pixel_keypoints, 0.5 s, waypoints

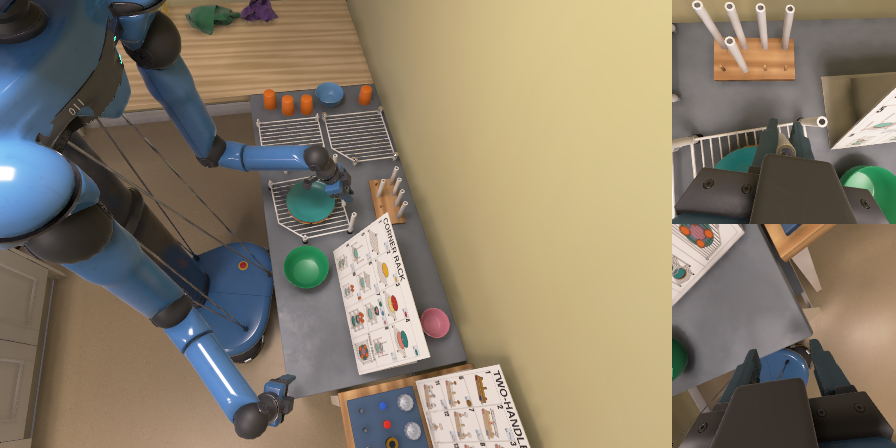R -134 467 984, 22 18 96, -12 98 -16, 64. L 42 -96 1195, 44 42 79, -6 89 -44, 18. Base. Camera 1997, 7 -44 -90

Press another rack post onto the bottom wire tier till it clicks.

R434768500 L452476477471505483472496476 B500500500
